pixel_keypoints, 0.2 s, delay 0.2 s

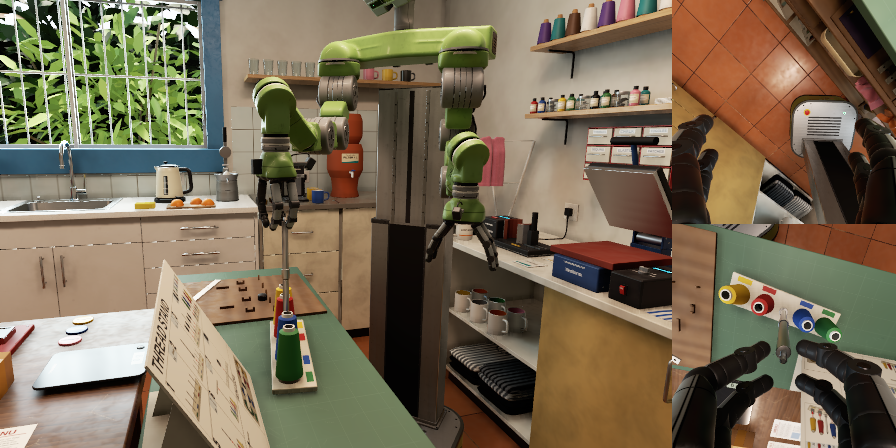R -126 -5 966, 0 98 18, 51 16 -84, 23, tips 18 -20 147, 18 19 147, -18 18 146, -18 -19 146. L 299 84 1072, -1 98 18, -88 -9 47, 126, tips 18 74 147, 18 -74 147, -18 -74 147, -18 74 147. Base. Camera 484, 1 -98 -18

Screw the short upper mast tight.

R446411491436495477456496507t500500500i500501500m500500500r500500500 L626477500 B500500500
